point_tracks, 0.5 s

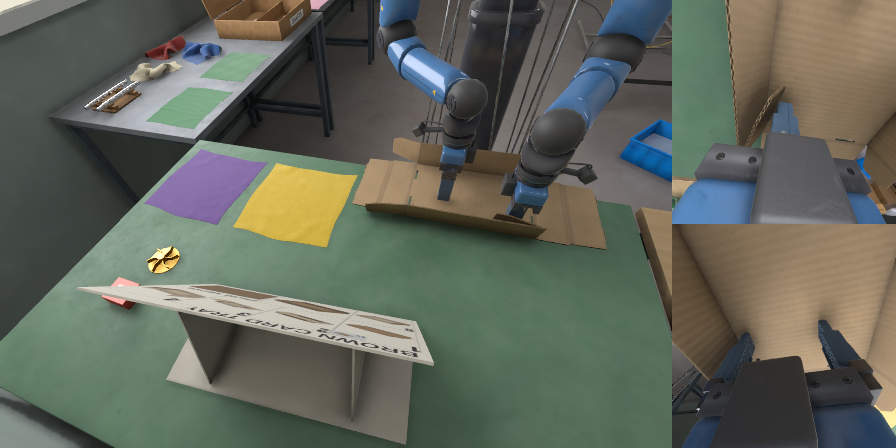R 281 -107 794, 9 63 77, -33 75 -58, 93. L 388 -11 691, 9 64 77, 32 -75 58, 0. Base. Camera 578, -9 -64 -76
0: (455.2, 141.4, 0.702)
1: (448.1, 166.4, 0.827)
2: (442.6, 196.3, 0.762)
10: (532.0, 177.3, 0.599)
11: (510.7, 214.6, 0.697)
12: (510.7, 221.3, 0.685)
base: (0.000, 0.000, 0.000)

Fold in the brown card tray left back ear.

0: (453.1, 149.2, 0.710)
1: (446.9, 169.7, 0.837)
2: (440.9, 201.7, 0.777)
10: (554.0, 172.9, 0.600)
11: (529.6, 210.6, 0.698)
12: (529.9, 217.2, 0.687)
